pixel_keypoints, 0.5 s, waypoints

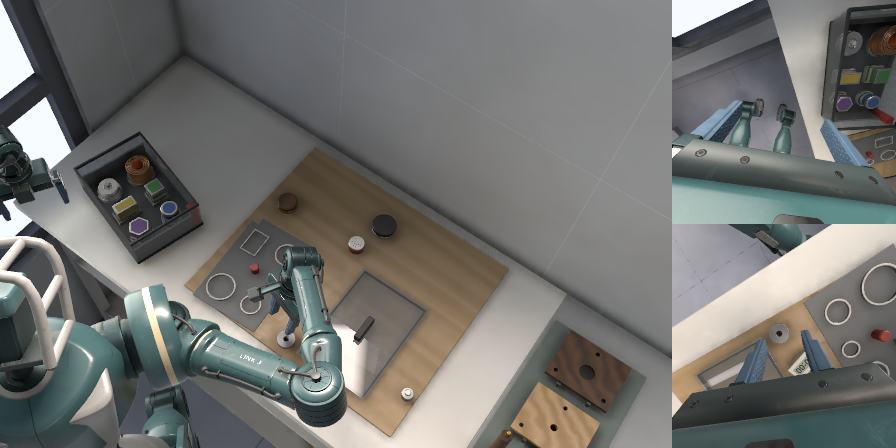R -114 203 1605, -23 62 75, -60 -70 39, 47. L -627 -39 1578, -3 51 86, 93 -30 21, 110. Base. Camera 2386, 3 -51 -86

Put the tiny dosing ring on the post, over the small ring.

R460607507459670507441636507 L182423500 B500500500
